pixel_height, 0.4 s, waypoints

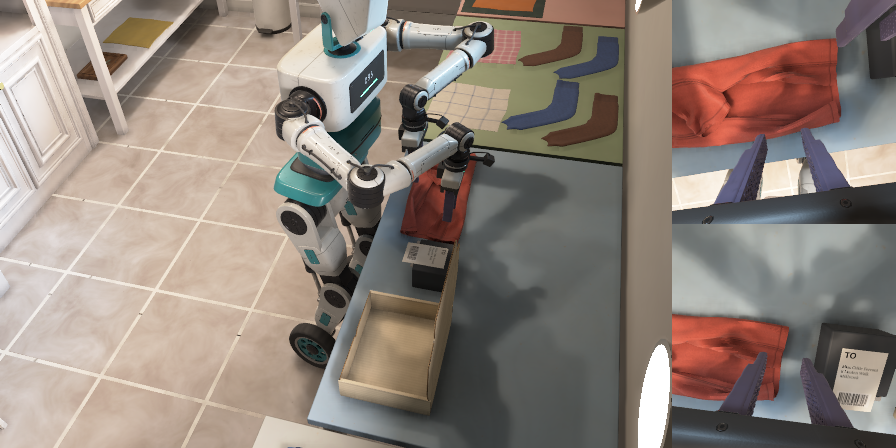R 229 1321 1403, -5 100 1, -32 0 -95, 46. L 150 1304 1559, 5 100 -3, -31 -1 -95, 47. Base. Camera 1452, -5 69 72, 100 7 0

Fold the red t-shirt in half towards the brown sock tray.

R452206131500496499500 L416170148500497500500 B500500489
